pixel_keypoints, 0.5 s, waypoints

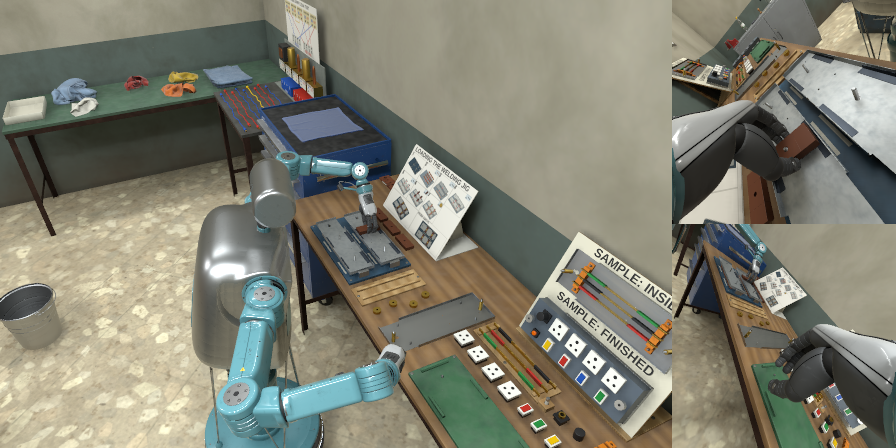R 137 367 1223, 15 65 74, 42 -72 55, 22, tips 15 29 124, 22 65 125, 4 65 125. L 125 13 1976, 4 82 57, -38 -52 77, 30, tips 14 -25 124, 21 -70 125, 5 -70 125. Base. Camera 1198, -4 -82 -57

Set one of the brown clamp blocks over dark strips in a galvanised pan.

R551688500551736498558709502t500500500i500500500m500500500 L530467502527500504534511499t500501500i500499500m500499500 B500500500
